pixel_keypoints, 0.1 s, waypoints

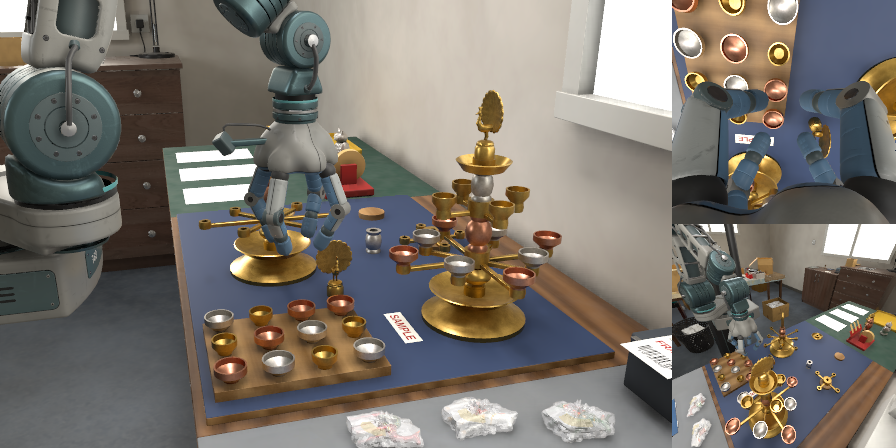R -55 14 901, -1 95 32, 39 -29 87, 52, tips 0 -36 158, 36 0 157, 0 35 158, -36 0 158. Base. Camera 460, 0 -94 -33

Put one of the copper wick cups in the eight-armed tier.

R461435502451572505473547500t500499500i500500500m500500500r500500500 B500500499
